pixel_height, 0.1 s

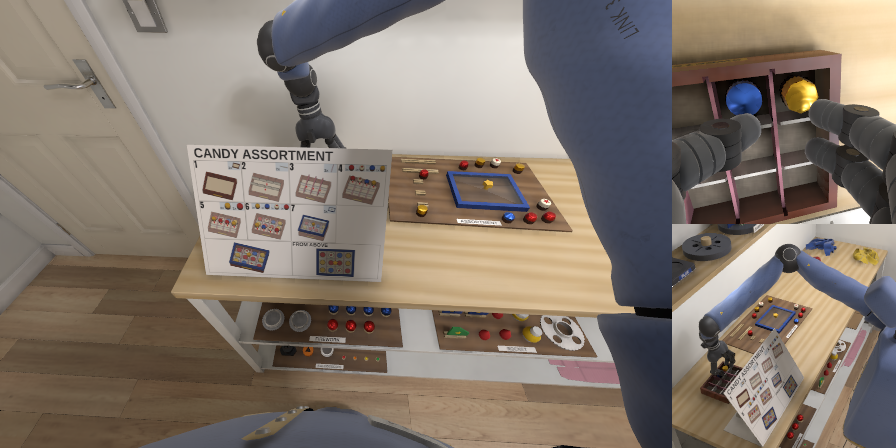R -29 491 666, 22 98 -4, 96 -22 -17, 33, tips 0 -28 177, 15 27 178, -15 27 179. Base. Camera 554, 0 75 67, 100 0 0

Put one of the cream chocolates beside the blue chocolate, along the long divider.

R326167072500500500501t500500500i500500500m500500500 B500500500
